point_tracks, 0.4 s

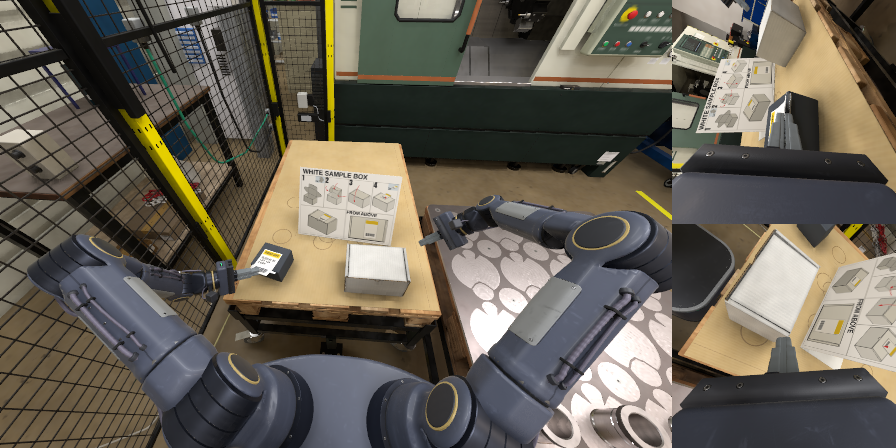R 298 62 763, -62 44 65, -38 -89 24, 0. L -287 170 801, 86 -11 50, -13 90 42, 0. Base. Head 5 48. Camera 952, 0 -67 -75
0: (456.7, 226.1, 0.685)
1: (423.9, 243.9, 0.761)
2: (421.1, 238.6, 0.766)
10: (217.0, 278.3, 0.741)
11: (254.7, 272.7, 0.805)
12: (254.6, 268.1, 0.797)
base: (0.000, 0.000, 0.000)
head: (0.086, 0.839)

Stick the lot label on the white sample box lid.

0: (456.9, 226.1, 0.684)
1: (424.1, 244.4, 0.759)
2: (420.9, 238.2, 0.765)
10: (213.0, 273.5, 0.697)
11: (253.1, 268.0, 0.764)
12: (253.0, 262.9, 0.755)
base: (0.000, 0.000, 0.001)
